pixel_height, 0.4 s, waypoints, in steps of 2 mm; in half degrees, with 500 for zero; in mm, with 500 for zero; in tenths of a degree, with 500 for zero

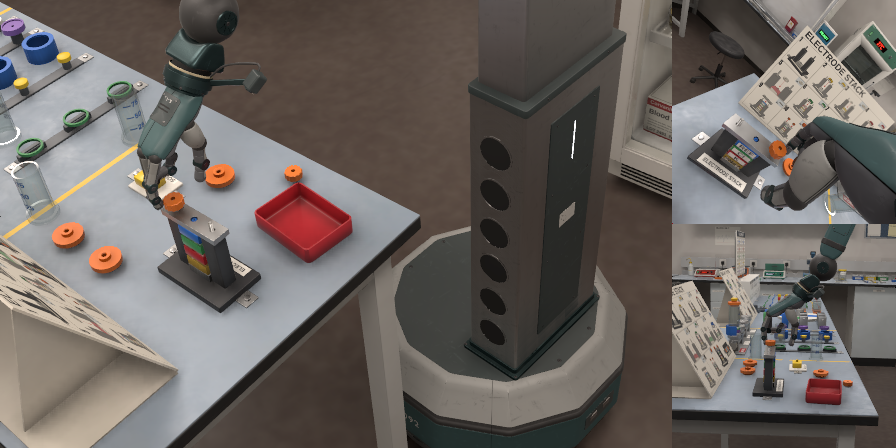R -297 840 972, -1 100 1, -71 0 -70, 35, tips 15 15 124, 14 85 125, 6 44 74. Base. Camera 1826, -7 69 72, 99 10 0

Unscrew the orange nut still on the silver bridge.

R176195494499499499494t500506500i501500500m500500499 B500500500
